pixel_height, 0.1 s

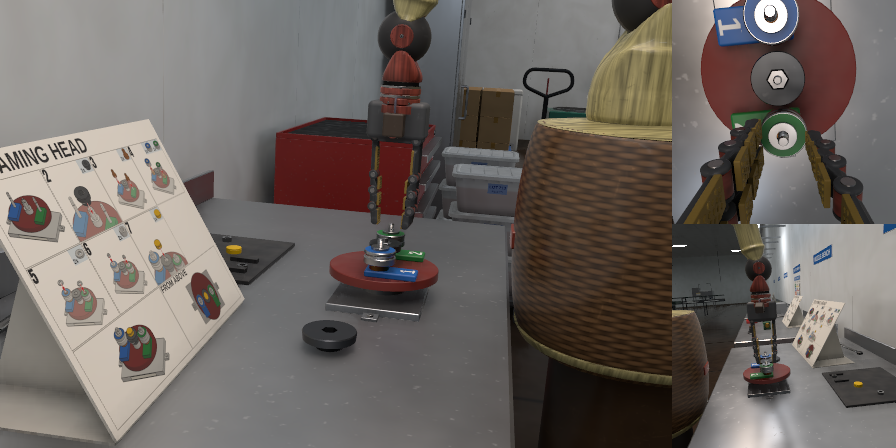R 103 249 1145, 0 100 0, -96 0 27, 38. Camera 373, 1 23 97, 100 -5 0

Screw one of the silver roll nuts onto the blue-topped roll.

R384200143500498500500
